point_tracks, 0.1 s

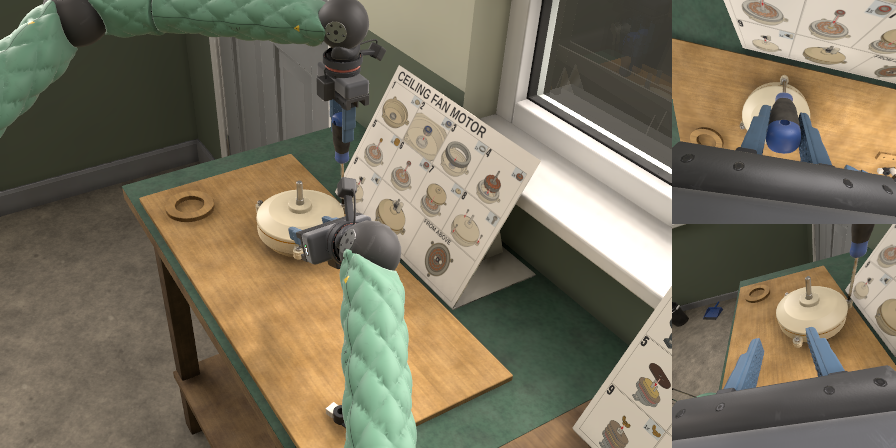R -41 7 1288, -43 -15 89, 88 -29 38, 52. L 12 -173 1429, 0 80 60, 48 53 -70, 32. Base. Camera 936, 0 -80 -60
0: (342.1, 239.7, 1.182)
1: (291.0, 233.7, 1.275)
2: (329.3, 221.3, 1.302)
10: (341.7, 70.0, 1.358)
11: (348.2, 135.8, 1.411)
12: (334.5, 123.4, 1.448)
base: (0.000, 0.000, 0.000)

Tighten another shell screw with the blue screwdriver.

0: (342.0, 239.7, 1.182)
1: (290.9, 233.7, 1.275)
2: (329.3, 221.3, 1.302)
10: (341.4, 70.7, 1.361)
11: (341.2, 136.0, 1.415)
12: (340.8, 124.5, 1.450)
